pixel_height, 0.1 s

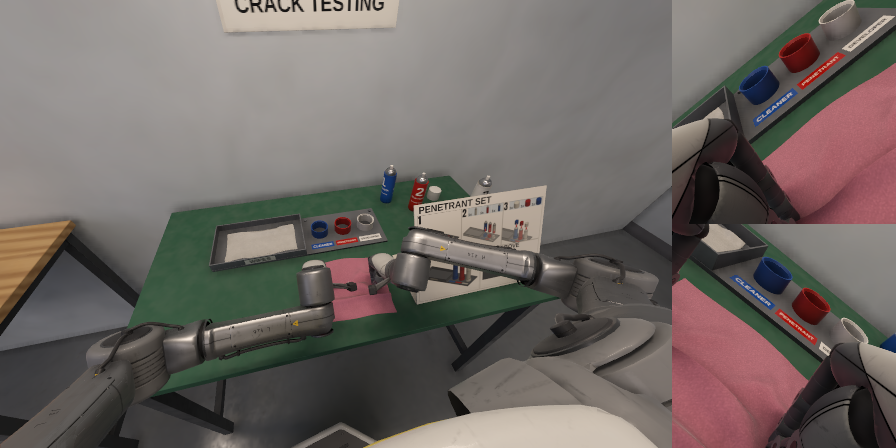R 122 666 423, -1 100 2, -27 -3 96, 0, tips 18 46 134, 18 56 136, 7 48 68, -11 47 60. L -49 667 405, -1 100 3, 17 3 -98, 0, tips 17 -40 136, 18 -55 135, 7 -49 68, -11 -47 60. Base. Head -22 44. Camera 684, 0 70 72, 100 0 0

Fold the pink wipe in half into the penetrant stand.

R375278031500501500501t497492499i499508498m500498508r500497507 L319286019t505463482i507534480m500500500r500500500 B500500500
